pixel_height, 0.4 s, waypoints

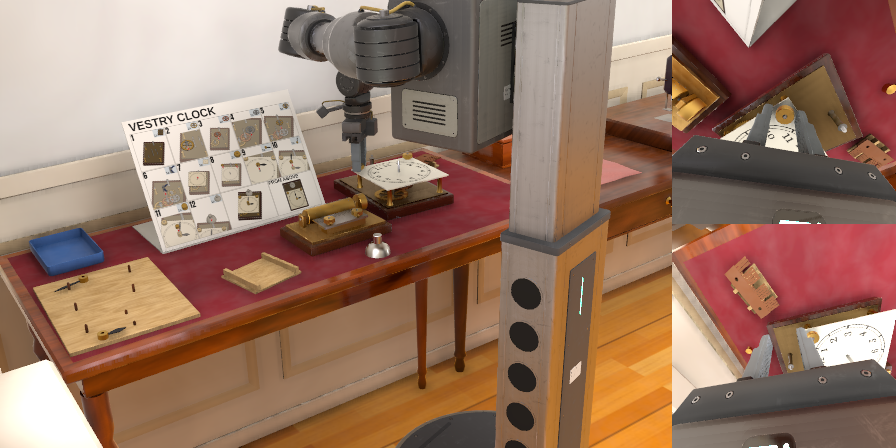R 164 587 2008, 1 100 1, 46 0 -89, 35. L 25 647 1880, 0 100 0, 31 0 95, 33. Base. Camera 738, -2 39 92, 100 5 0

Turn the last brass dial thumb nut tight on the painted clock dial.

R411121151500500500500 L358163091500393500500 B500500500
